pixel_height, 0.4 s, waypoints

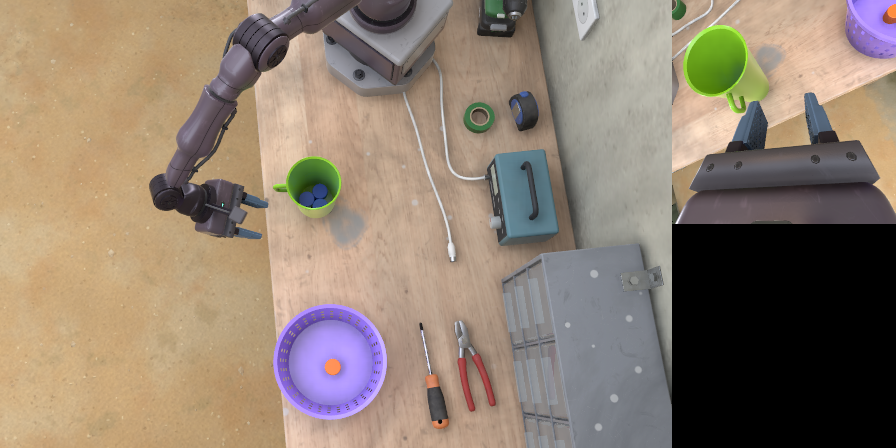R -160 1300 294, 74 66 -11, -19 5 -98, 48. Camera 1447, -1 98 21, 100 1 0

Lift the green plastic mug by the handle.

R241182147493474487500
